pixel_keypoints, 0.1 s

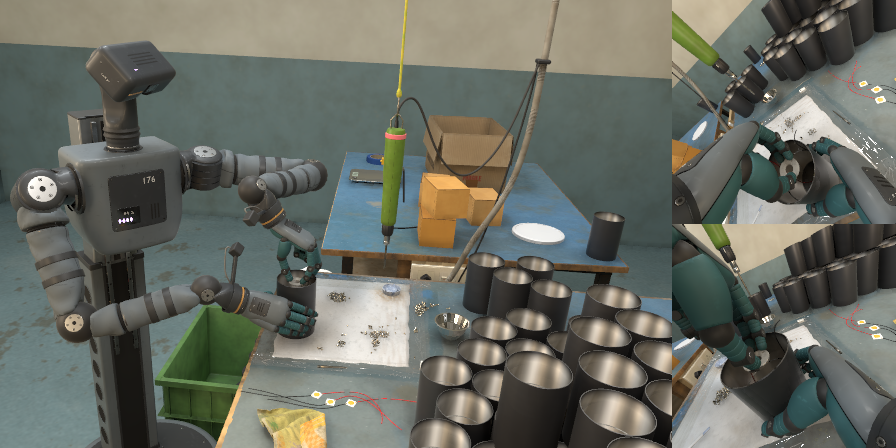R -96 197 1358, 43 25 87, 84 24 -48, 86, tips 15 -3 125, 21 98 125, 4 98 125, -13 96 122, -28 96 107. L -86 120 1332, -4 93 37, -100 -7 6, 19, tips 15 -29 124, 23 -60 125, 6 -65 125, -10 -42 56, -22 -41 51. Camera 739, 4 -93 -37

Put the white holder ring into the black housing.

R430616500441617498473635503t500509501i500495501m500498500r500499500 L462505501456578500467579501t501492498i500502499m500505498r500500500l500500500
